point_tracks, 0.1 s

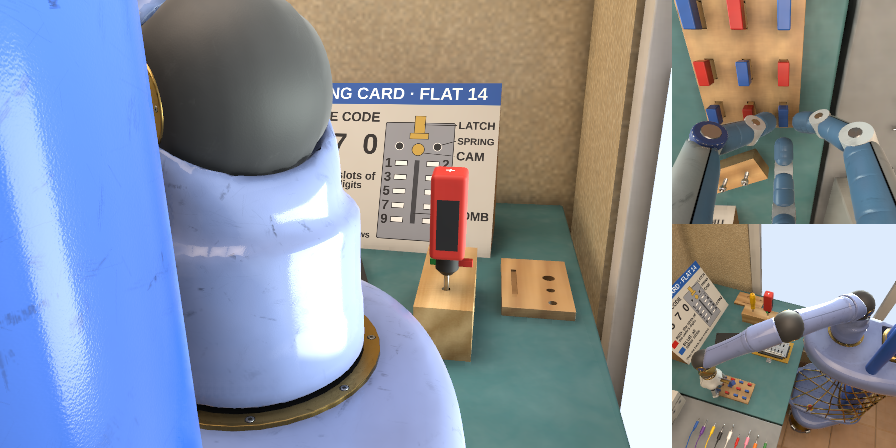R -273 53 986, 4 93 36, -73 -22 65, 18, tips 0 -17 146, 15 9 146, -15 8 147. Base. Camera 1197, -4 -93 -36
0: (151.0, 183.9, 0.942)
1: (168.8, 259.6, 0.973)
2: (155.5, 253.4, 0.998)
3: (0.000, -0.017, 0.146)
4: (0.015, 0.009, 0.146)
5: (-0.015, 0.008, 0.147)
base: (0.000, 0.000, 0.000)

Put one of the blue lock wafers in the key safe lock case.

0: (151.8, 189.3, 0.945)
1: (169.6, 264.7, 0.976)
2: (156.2, 258.4, 1.000)
5: (-0.015, 0.009, 0.147)
